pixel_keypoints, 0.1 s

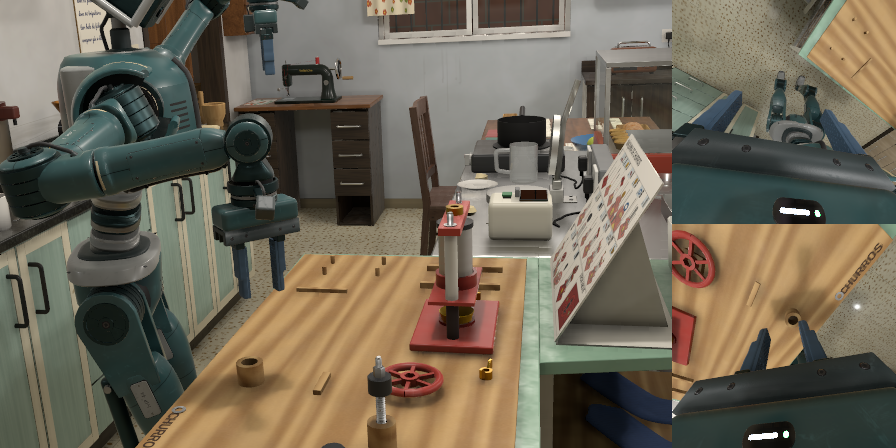R -105 86 1159, 6 96 27, -87 18 -45, 41. L -147 -342 1794, 6 96 27, 13 26 -96, 110. Base. Camera 1442, -6 -96 -27

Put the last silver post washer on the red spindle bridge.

R385491490412607492373622489 L428180500
